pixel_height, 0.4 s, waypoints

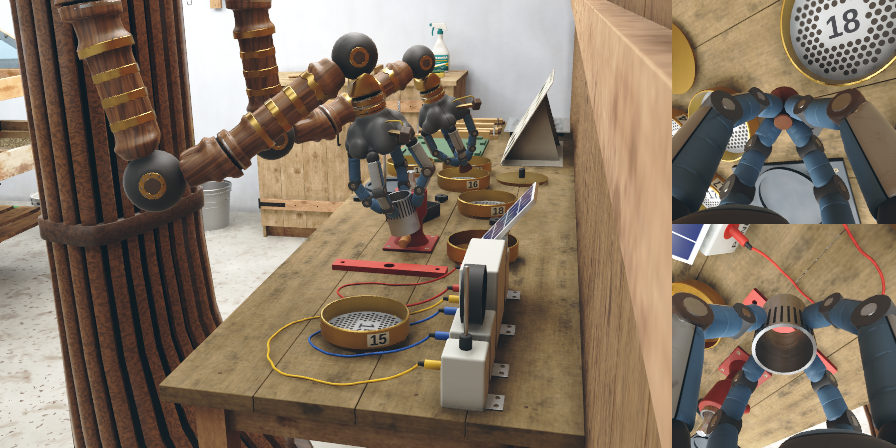R 103 383 1380, 26 96 4, -91 23 36, 52, tips 0 -36 178, 36 0 178, 1 36 177, -36 0 178. L 311 428 1952, 40 90 17, 14 12 -98, 11, tips 0 15 178, 15 0 179, 0 -15 179, -15 0 178. Camera 555, -1 29 96, 100 4 0

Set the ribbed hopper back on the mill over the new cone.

R404142256500467481485t500518491i474500487m500474487r526500487 L460156128500500500490t501479487i470502480m501530480r528500481
